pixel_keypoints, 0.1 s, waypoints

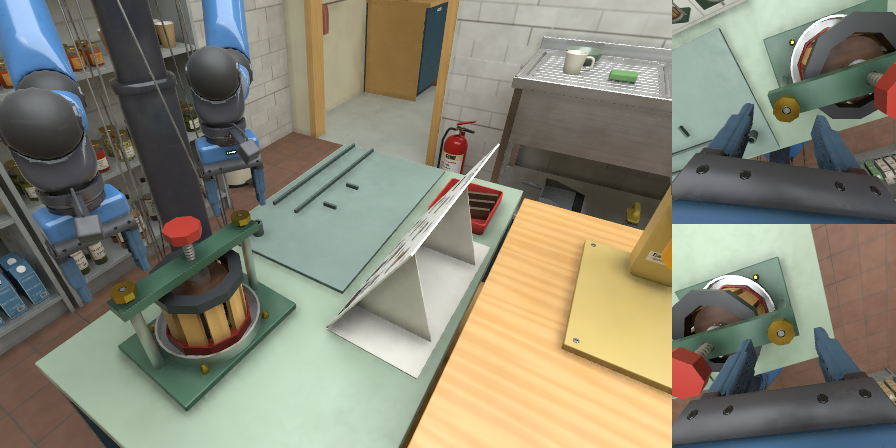R -317 73 555, 1 81 58, -67 44 -60, 71. L -176 -40 705, 2 81 58, -90 26 -34, 71. Base. Camera 1420, -1 -80 -60

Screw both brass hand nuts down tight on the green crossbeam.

R191396567268495536180540504 L390309613371412557429400570 B500500500
